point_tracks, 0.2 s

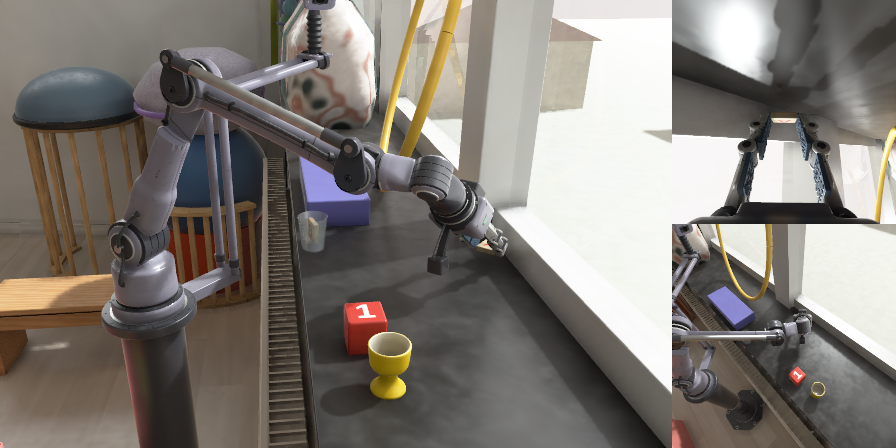R 243 30 961, 49 38 78, -76 -24 60, 35. Camera 452, 0 -92 -40
0: (460.1, 212.4, 0.867)
1: (500.1, 245.9, 0.944)
2: (469.3, 237.2, 0.977)

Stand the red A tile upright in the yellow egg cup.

0: (452.6, 195.8, 0.839)
1: (492.3, 235.8, 0.914)
2: (466.1, 232.5, 0.940)
